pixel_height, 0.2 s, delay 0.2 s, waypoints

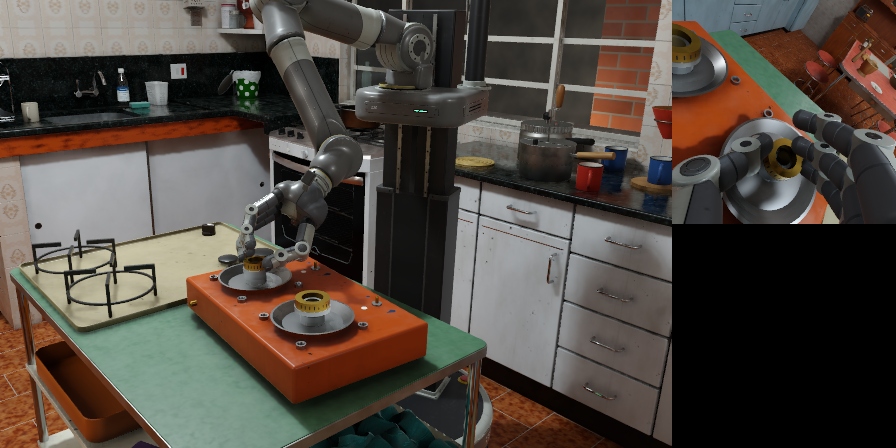R -133 409 1091, -51 51 -69, -85 -44 30, 19, tips 0 -24 175, 30 17 176, 0 18 176, -30 28 179. Base. Camera 545, 0 31 95, 100 -1 0

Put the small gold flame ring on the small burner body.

R260252137501500500498t500500500i500500500m500500500r500499499
